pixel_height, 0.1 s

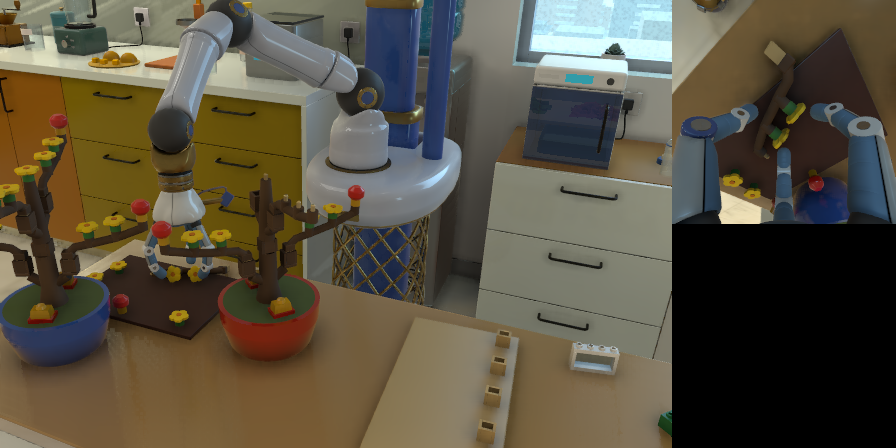R -269 549 988, 3 99 -10, -3 -10 -99, 68, tips 0 -42 147, 36 21 147, -36 21 147. Base. Camera 585, 1 42 91, 100 -1 0

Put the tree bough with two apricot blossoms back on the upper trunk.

R184270027500500500501t500500500i500500500m500501500 B500500500
